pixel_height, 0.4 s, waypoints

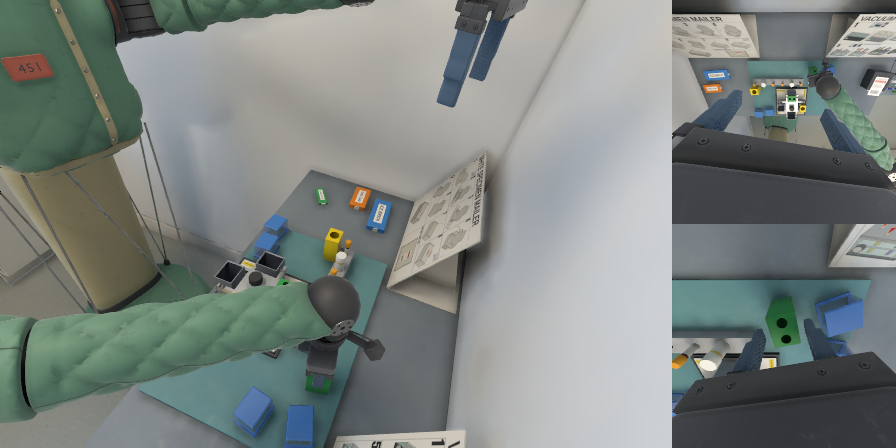R 40 637 279, 0 100 0, -14 0 -99, 54. L 173 131 411, 0 100 0, -56 0 -83, 110. Base. Camera 740, 7 68 73, 99 -11 0

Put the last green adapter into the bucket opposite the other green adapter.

R320365098500500500500 L465079609 B500500500
